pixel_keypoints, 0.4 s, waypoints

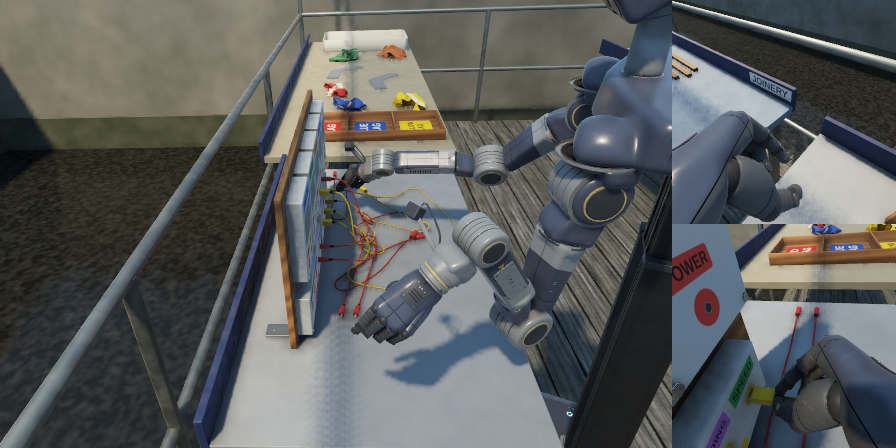R 8 -117 1563, -63 62 46, 12 -51 85, 0, tips 13 40 123, 16 56 126, 6 44 68, -10 41 60, -21 40 55. L 48 165 804, -49 51 71, 58 -41 70, 15, tips 15 -26 124, 15 -68 126, 6 -44 74, -10 -40 66, -21 -39 59. Base. Camera 809, -3 -85 -53

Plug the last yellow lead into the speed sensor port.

R524411500499449498500445498t503504499i502490497m500500499r500500500l501500499 L568602500530637498522652503t500500500i500500500m500500500r500500499l499500499 B500500500
